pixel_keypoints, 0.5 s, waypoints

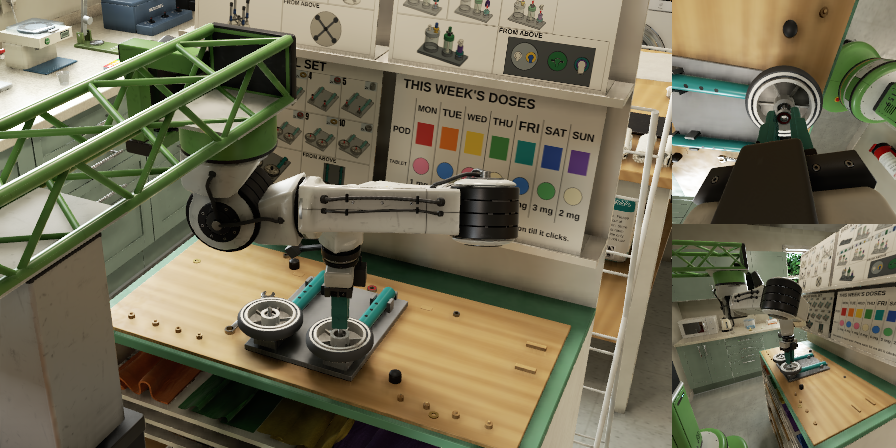R 8 173 1667, 0 88 47, -10 47 -88, 20. Base. Camera 1059, 1 -88 -47

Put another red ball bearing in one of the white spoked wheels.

R504569506503648501502657512 B500500500
